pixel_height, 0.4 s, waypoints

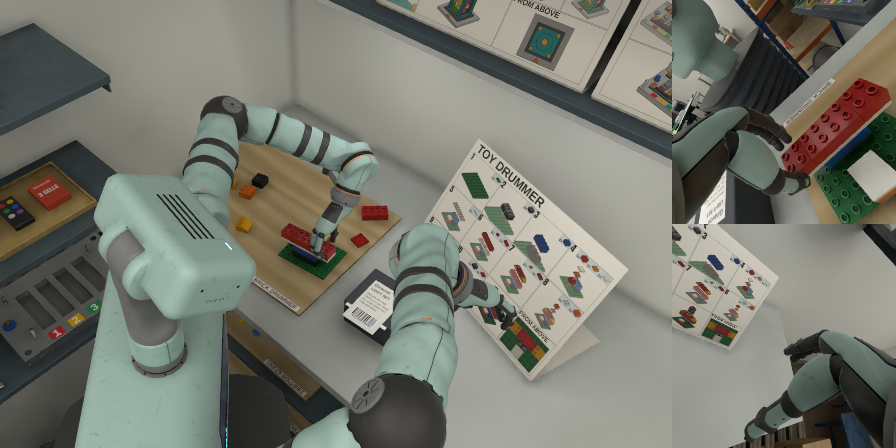R 215 815 565, 0 100 0, 100 0 10, 81, tips 13 -10 103, 18 89 104, 3 90 105. L -12 1055 929, 0 100 0, 57 0 82, 39, tips 13 -13 105, 19 -65 105, 4 -65 105. Base. Camera 1140, 1 73 69, 100 -1 0

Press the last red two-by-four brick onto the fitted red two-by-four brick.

R470321326 L329229124500523500503t500501500i499498500m500498500 B500500500
